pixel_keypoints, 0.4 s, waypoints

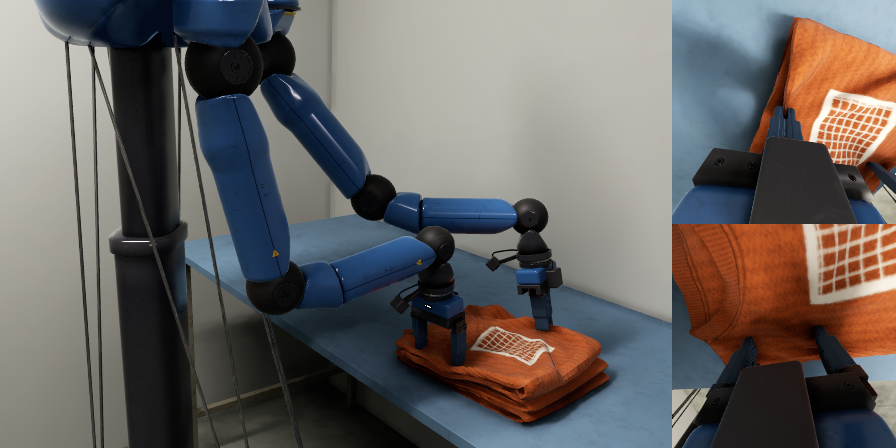R 204 249 1341, 10 93 35, 66 20 -73, 85. L 427 204 1400, 17 98 10, -63 19 -75, 4. Base. Camera 1435, 1 -97 -26

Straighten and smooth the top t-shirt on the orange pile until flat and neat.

R599606500582675500623701500 L703563503707651500715645502 B500500500
